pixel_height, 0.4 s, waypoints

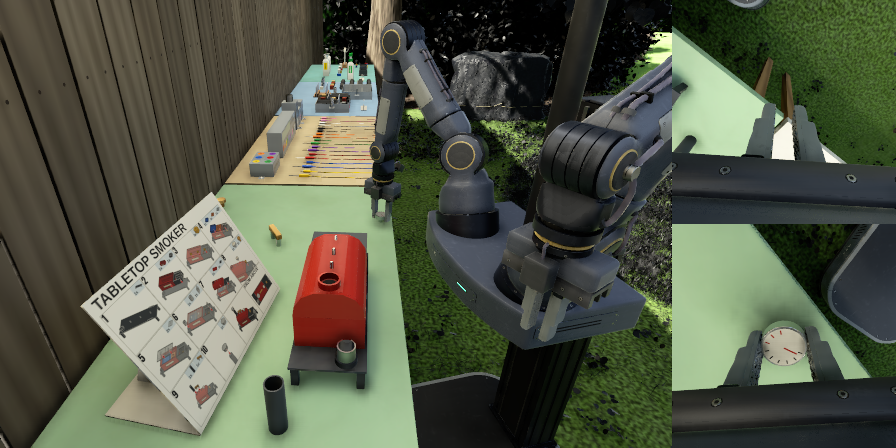R 142 644 1225, 0 100 0, 78 0 -62, 38. L 257 377 413, 0 100 0, 55 0 -84, 16. Base. Camera 675, 0 48 88, 100 1 0

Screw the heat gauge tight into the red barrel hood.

R381204070500502500490 L538324298 B500500500
